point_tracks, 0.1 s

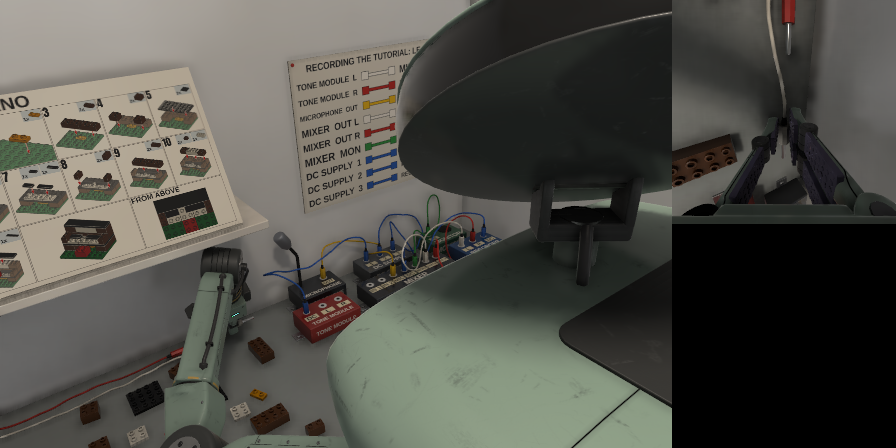R -237 225 1107, -10 60 79, -51 -72 48, 13. Base. Camera 706, -8 -90 -43
0: (226.1, 297.2, 1.012)
1: (232.8, 328.9, 1.099)
2: (227.0, 317.1, 1.115)
base: (0.000, 0.000, 0.000)

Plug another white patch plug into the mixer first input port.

0: (231.4, 297.1, 0.992)
1: (232.3, 317.7, 1.094)
2: (227.6, 306.8, 1.102)
